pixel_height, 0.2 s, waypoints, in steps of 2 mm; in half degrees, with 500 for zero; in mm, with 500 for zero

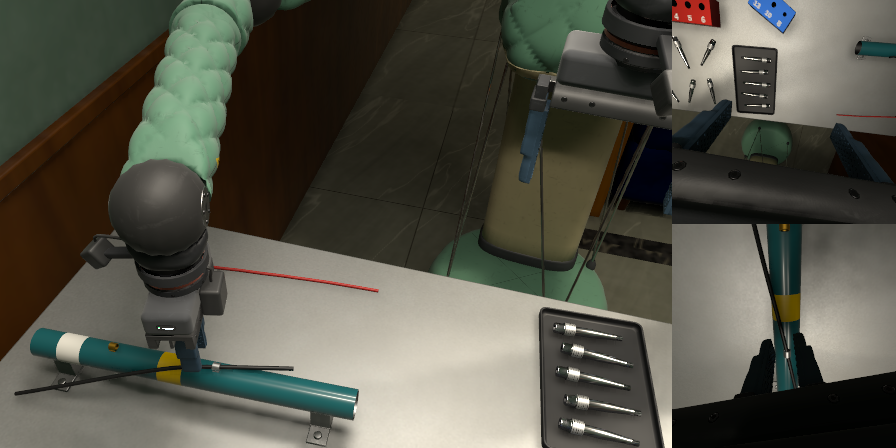R -157 565 438, 0 100 0, 2 0 100, 22. L 230 322 433, 0 100 0, -93 0 37, 110. Camera 1515, 0 65 76, 100 -1 0

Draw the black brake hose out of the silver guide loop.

R194353471500501500500 L598180596500500500500
